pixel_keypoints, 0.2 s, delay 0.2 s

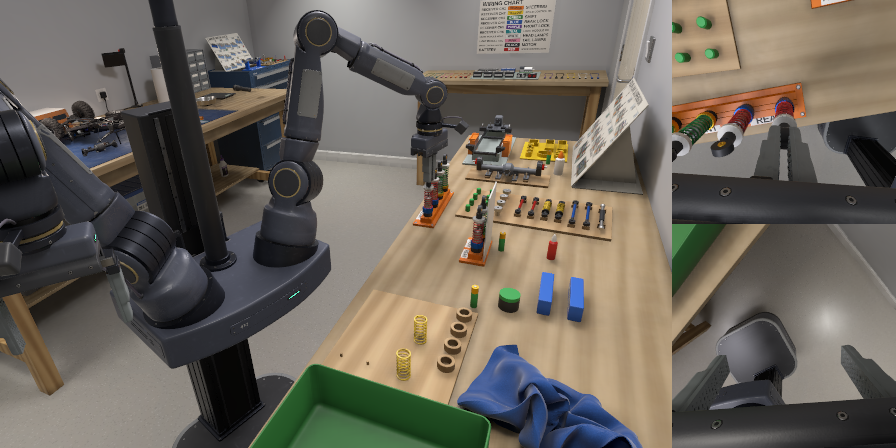R -321 124 543, 8 89 46, -91 25 -32, 110. L 252 -128 1205, 8 89 45, -66 39 -65, 7. Base. Camera 589, -7 -89 -45

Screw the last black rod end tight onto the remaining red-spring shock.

L592363500588428507595428492 B500500500
